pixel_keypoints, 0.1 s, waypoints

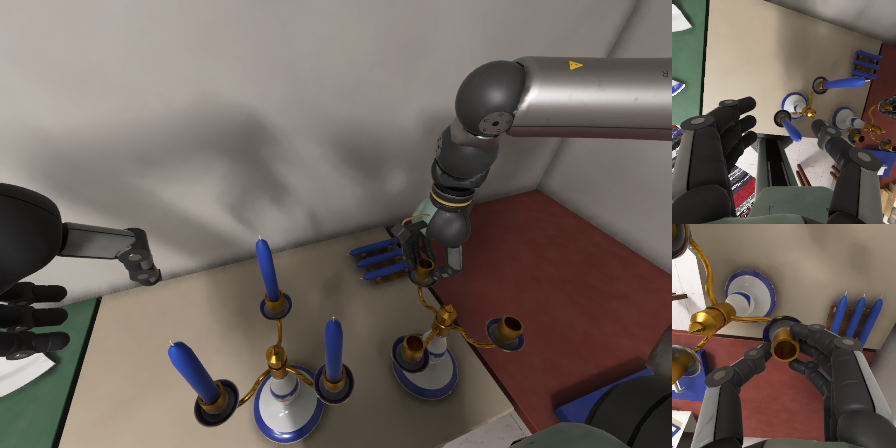R 171 76 538, -1 76 65, -51 -57 65, 26, tips 0 -21 145, 23 16 145, 0 24 147, -23 12 144. L -214 63 260, 1 48 88, 89 -40 21, 64, tips 0 42 145, 23 -40 147, 0 -40 147, -23 -40 147. Base. Camera 620, 0 -75 -66

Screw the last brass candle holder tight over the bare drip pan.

R607487496596578489586546505t500499500i500502500m500502500r500503500 L117510503312571501207636500t500500500i500500500m500500500r500501500 B500500500
